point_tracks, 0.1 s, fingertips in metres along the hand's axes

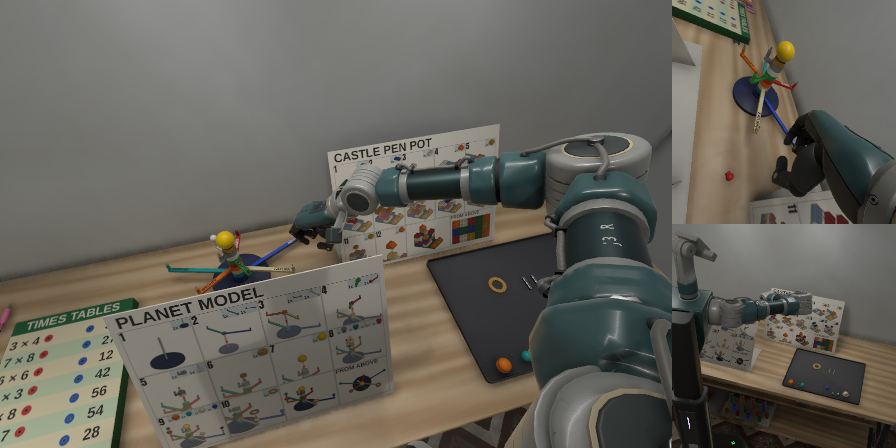R -50 51 740, 0 67 74, -93 -28 25, 9, tips 17 30 106, 18 64 108, 6 43 74, -10 40 66, -22 39 60. Base. Head -24 50. Camera 705, 0 -64 -77
0: (309.8, 208.3, 0.651)
1: (318.8, 247.0, 0.737)
2: (307.4, 243.3, 0.744)
3 thumb: (0.017, 0.030, 0.106)
4 index: (0.018, 0.064, 0.108)
5 middle: (0.006, 0.043, 0.074)
6 ring: (-0.010, 0.040, 0.066)
7 little: (-0.022, 0.039, 0.060)
base: (0.000, 0.000, 0.000)
head: (-0.419, 0.872)

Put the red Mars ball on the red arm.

0: (314.5, 221.1, 0.671)
1: (322.7, 257.5, 0.756)
2: (311.1, 254.6, 0.761)
4 index: (0.018, 0.063, 0.108)
5 middle: (0.006, 0.043, 0.075)
7 little: (-0.021, 0.039, 0.060)
